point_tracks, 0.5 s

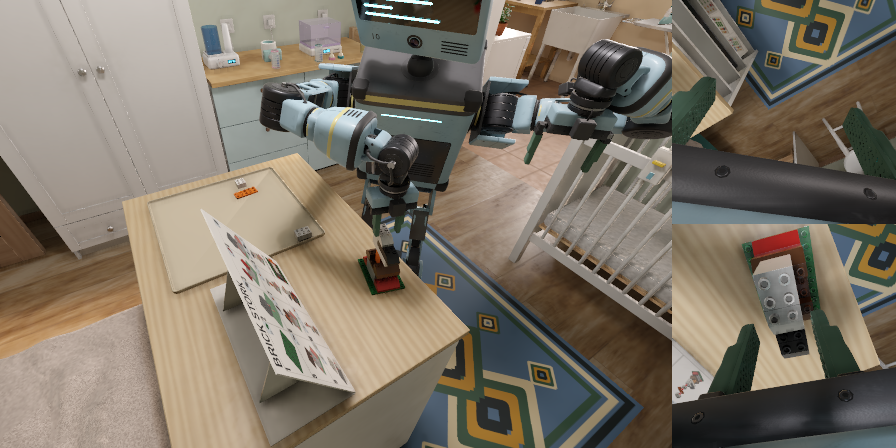R 127 13 841, -2 75 66, 97 -15 19, 46. L 498 -140 759, -2 74 67, 97 18 -17, 110. Base. Camera 1583, 2 -74 -67
0: (392.0, 188.9, 0.761)
1: (373.4, 230.1, 0.835)
2: (398.1, 226.0, 0.847)
10: (583.2, 109.4, 0.678)
11: (587.6, 165.3, 0.747)
12: (525.2, 156.7, 0.770)
base: (0.000, 0.000, 0.000)

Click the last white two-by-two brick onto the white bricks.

0: (352.0, 167.6, 0.798)
1: (338.0, 209.2, 0.870)
2: (361.7, 204.6, 0.886)
10: (583.2, 109.3, 0.678)
11: (587.6, 165.2, 0.747)
12: (525.1, 156.6, 0.770)
